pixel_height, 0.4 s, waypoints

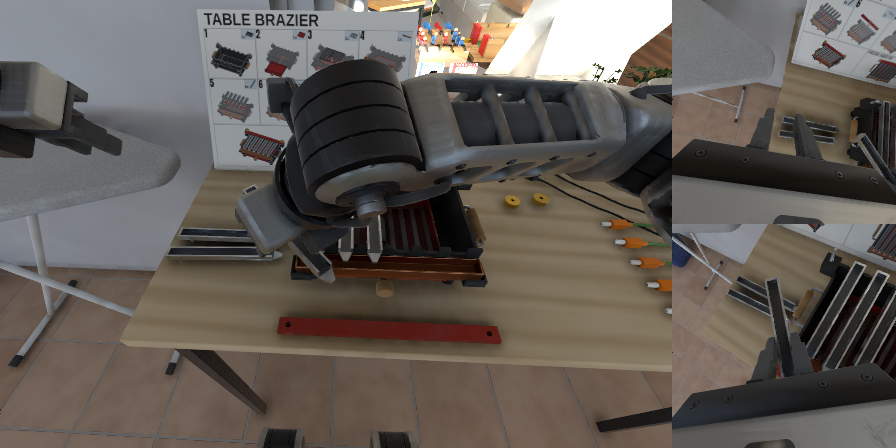R -61 263 226, -34 84 42, 78 0 63, 20. L -292 198 302, 3 82 57, 100 0 -5, 28. Base. Head 1 49. Camera 408, 0 75 66, 100 0 0

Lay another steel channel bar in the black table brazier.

R361196151497550499480 L094143209 B500500500 E500500
